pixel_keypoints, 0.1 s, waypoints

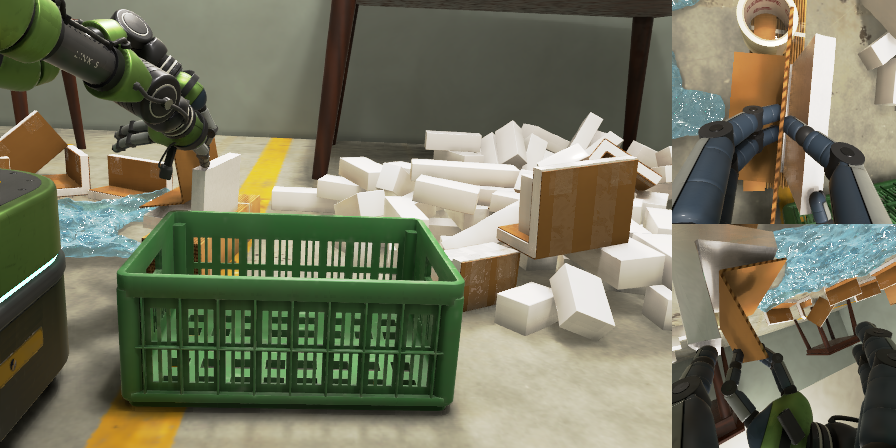R -298 -126 1083, -44 20 88, -89 -20 -40, 126, tips 0 -75 146, 12 74 147, -12 74 147. L -265 -144 1195, 12 77 62, 98 -2 -17, 0, tips 0 6 145, 12 -9 146, -12 -9 147. Camera 419, 5 -96 -26

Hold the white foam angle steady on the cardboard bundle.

R343363501368413501284379499t500501500i500500500m500500500 L349311502372394501359396502t500489495i500511495m500511495
